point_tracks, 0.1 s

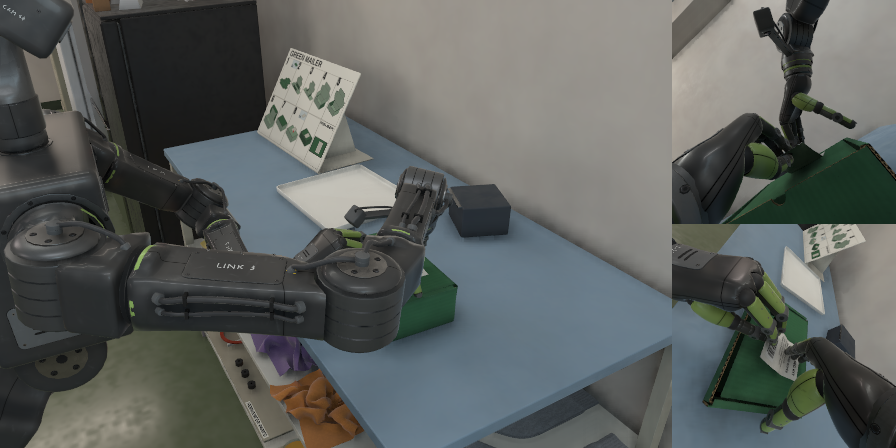R 128 89 1037, 16 90 41, -14 -39 91, 96, tips 15 -12 123, 21 105 124, 4 106 125, -13 107 121, -28 104 102. L 61 66 1058, 85 17 50, -35 89 30, 0, tips 15 -43 124, 22 -54 125, 3 -55 125, -12 -52 121, -28 -52 109. Base. Camera 1437, -3 -88 -48
0: (399.3, 212.0, 0.988)
1: (415.9, 289.4, 0.985)
2: (399.3, 258.6, 1.090)
3: (0.015, -0.012, 0.123)
4: (0.021, 0.105, 0.124)
5: (0.004, 0.106, 0.125)
6: (-0.013, 0.107, 0.121)
7: (-0.028, 0.104, 0.102)
10: (311.2, 249.8, 0.998)
11: (366.9, 264.3, 1.061)
12: (371.0, 254.7, 1.055)
13: (0.015, -0.043, 0.124)
14: (0.022, -0.054, 0.125)
15: (0.003, -0.055, 0.125)
16: (-0.012, -0.052, 0.121)
17: (-0.028, -0.052, 0.109)
base: (0.000, 0.000, 0.000)

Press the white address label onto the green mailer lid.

0: (399.1, 219.6, 0.995)
1: (415.7, 296.5, 0.992)
2: (399.3, 265.0, 1.097)
4: (0.021, 0.106, 0.124)
10: (310.4, 252.6, 1.000)
11: (366.0, 266.9, 1.063)
12: (370.1, 257.4, 1.057)
13: (0.015, -0.050, 0.121)
14: (0.021, -0.047, 0.122)
15: (0.004, -0.052, 0.124)
16: (-0.012, -0.051, 0.120)
